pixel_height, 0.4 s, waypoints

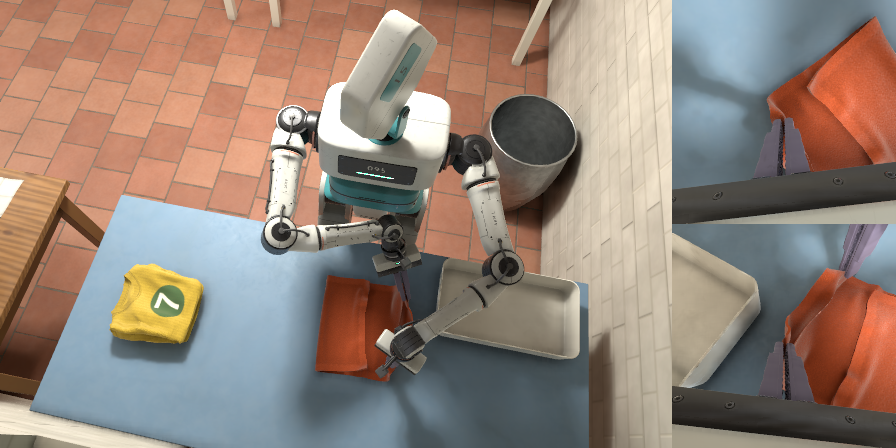R 220 1442 408, 25 84 -48, -95 14 -26, 4. L 172 1461 215, -5 100 -3, -81 -2 59, 5. Base. Camera 1536, 1 91 41, 100 -1 0

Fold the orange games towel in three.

R391289116509523499496 L379358095500476502502 B500500500
